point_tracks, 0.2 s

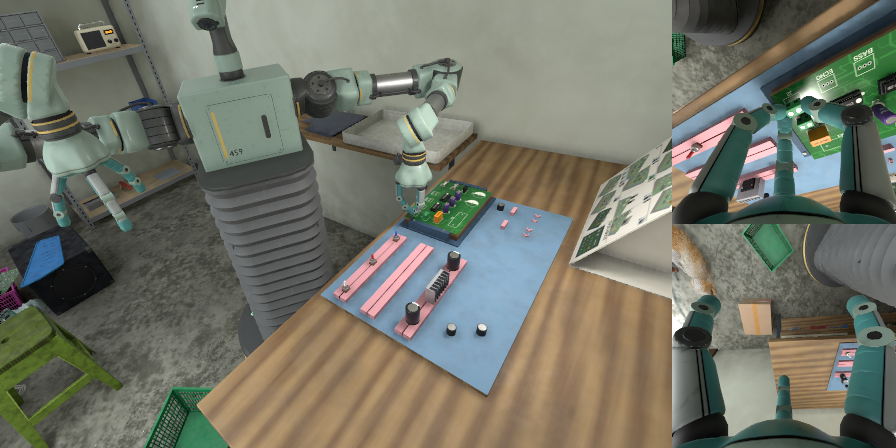R -430 -28 640, 12 80 59, 95 -26 16, 142, tips 0 -82 147, 71 41 147, -71 41 147. L 217 -43 954, 11 80 59, 64 -51 57, 11, tips 0 29 146, 5 -2 147, -5 -2 147. Base. Camera 624, -12 -80 -59
0: (72.6, 149.7, 0.569)
1: (63.1, 219.0, 0.627)
2: (153.4, 197.5, 0.653)
3: (0.000, -0.082, 0.147)
4: (0.071, 0.041, 0.147)
5: (-0.071, 0.041, 0.147)
10: (412.6, 170.0, 0.883)
11: (414.4, 205.1, 0.963)
12: (408.9, 210.4, 0.946)
13: (0.000, 0.029, 0.146)
14: (0.005, -0.002, 0.147)
15: (-0.005, -0.002, 0.147)
base: (0.000, 0.000, 0.000)

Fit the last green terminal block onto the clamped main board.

0: (72.6, 149.6, 0.569)
1: (63.1, 218.9, 0.627)
2: (153.4, 197.5, 0.653)
10: (412.3, 170.9, 0.886)
11: (415.8, 204.9, 0.969)
12: (407.6, 212.6, 0.943)
13: (0.000, 0.007, 0.136)
14: (-0.024, 0.014, 0.121)
15: (0.024, 0.014, 0.121)
